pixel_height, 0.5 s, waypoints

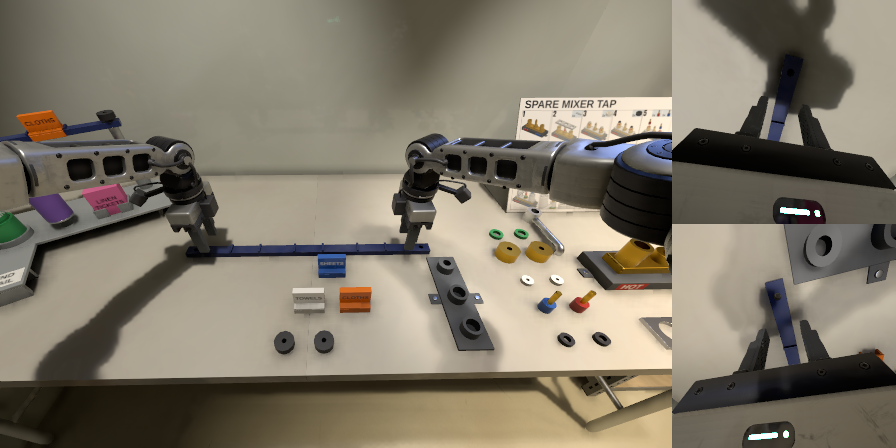R 165 436 441, 0 100 0, 2 0 -100, 44. L -295 436 433, 0 100 0, -2 0 100, 44. Base. Head 0 42. Camera 486, 0 67 74, 100 0 0

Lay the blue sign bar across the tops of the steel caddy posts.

R404246015499500500500 L211248016 B500500500
